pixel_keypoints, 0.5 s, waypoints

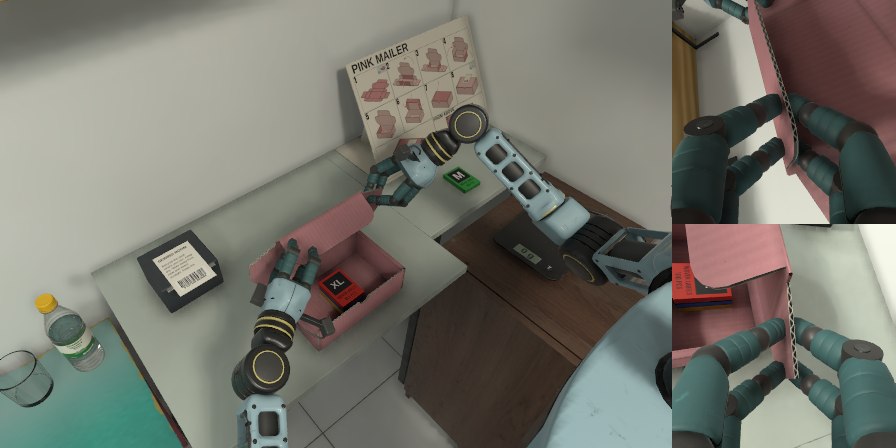R 78 -53 927, -71 57 42, -44 -82 36, 0, tips 19 -5 130, 19 8 132, -19 8 130, -19 -5 130. L -60 47 802, 20 -73 65, -44 52 73, 0, tips 19 5 131, 19 -7 131, -19 -5 130, -19 8 131. Base. Camera 1639, -1 -69 -72

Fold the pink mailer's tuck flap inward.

R588404501542466501537453501t500522487i500464474m500468478r500530478 L444631493461548500466536496t500478486i500535475m500529479r500468477 B500500500
